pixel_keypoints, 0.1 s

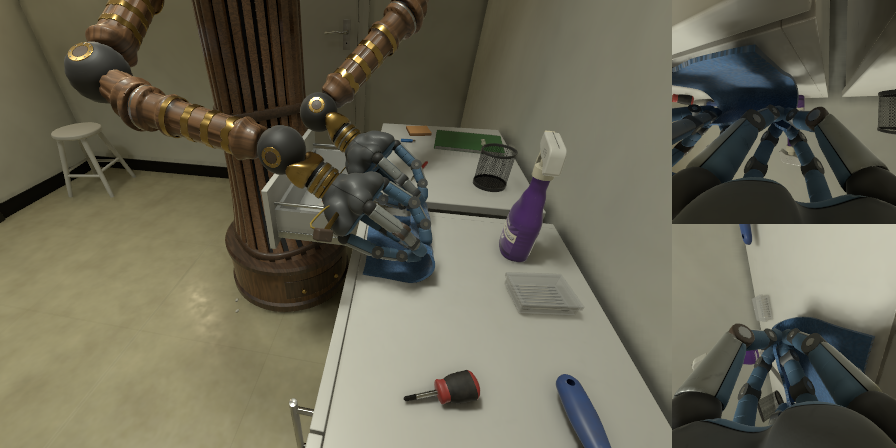R 136 41 561, 81 59 4, -7 3 100, 0, tips 0 -16 177, 9 -3 181, -3 2 180, -22 -2 179. L 167 -51 681, 72 68 -10, 10 4 99, 1, tips 0 8 179, 10 0 181, -3 -13 179, -13 -4 178. Camera 1223, -1 -81 -59

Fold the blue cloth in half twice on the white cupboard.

R511472504568534504563533513t500528480i453503458m503452460r544502467 L527404502567462503568460512t500468476i453500458m503545462r542504465
